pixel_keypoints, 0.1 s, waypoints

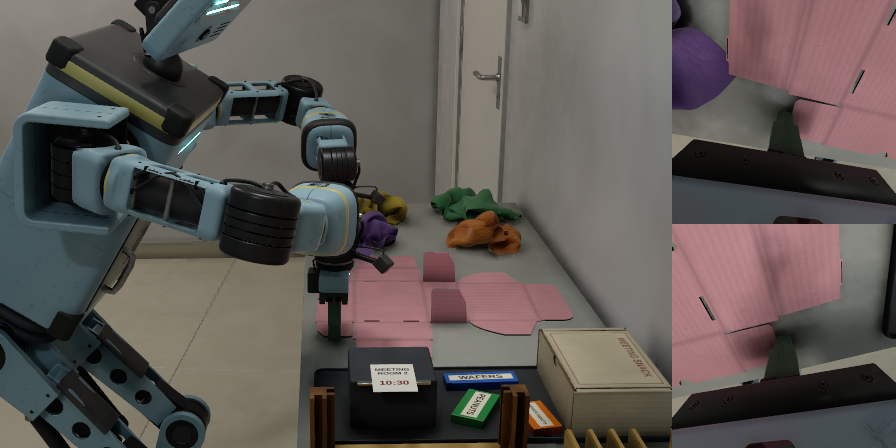R -3 186 1577, -1 96 28, -4 28 -96, 0. L 3 79 1900, 1 95 32, -2 32 -95, 0. Base. Camera 662, 0 -95 -30

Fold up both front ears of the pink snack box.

R498561502498653505497663502 L500469496501556494501549497 B500500500
